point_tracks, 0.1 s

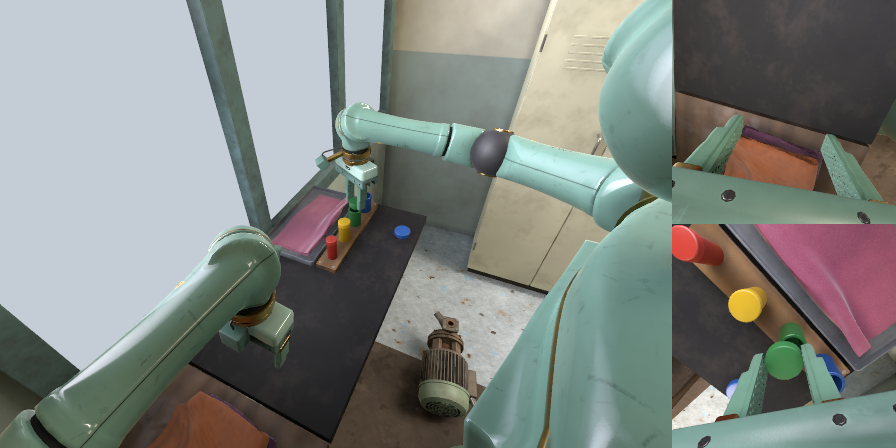R 51 -60 834, 4 76 65, -56 -52 64, 36. L -127 192 507, -11 70 70, 89 38 -24, 80. Base. Camera 1377, -4 -76 -65
0: (355.0, 158.6, 0.756)
1: (361.3, 204.9, 0.816)
2: (348.4, 194.8, 0.851)
10: (248.4, 304.4, 0.423)
11: (281.6, 359.6, 0.495)
12: (228.8, 329.6, 0.519)
base: (0.000, 0.000, 0.000)

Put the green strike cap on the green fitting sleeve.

0: (353.6, 156.9, 0.761)
1: (359.1, 202.3, 0.824)
2: (347.8, 193.2, 0.855)
10: (248.2, 304.8, 0.422)
11: (281.6, 359.8, 0.494)
12: (228.8, 329.7, 0.519)
